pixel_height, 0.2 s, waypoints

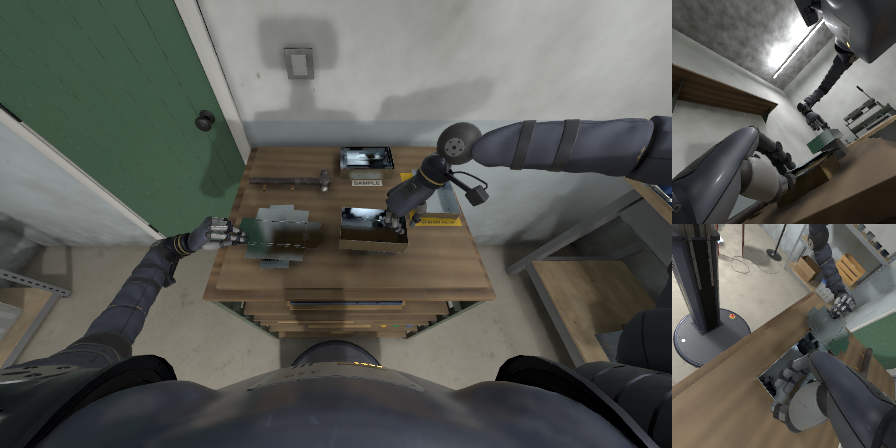R 176 471 314, 25 97 2, -94 24 -23, 17, tips 15 30 124, 24 62 125, 6 63 125, -10 41 62, -21 39 56. L -274 554 325, 91 37 19, -36 93 -7, 3, tips 15 -35 124, 24 -52 125, 6 -54 125, -10 -40 66, -22 -40 59. Base. Head 0 56. Camera 616, 0 83 56, 100 0 0

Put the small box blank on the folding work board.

R402223159496472504501t500499500i500500500m500501500r500500501l500500502 L239237063500500500497t505463481i496515491m498518489r500500497l501500498 B500500500 E500500
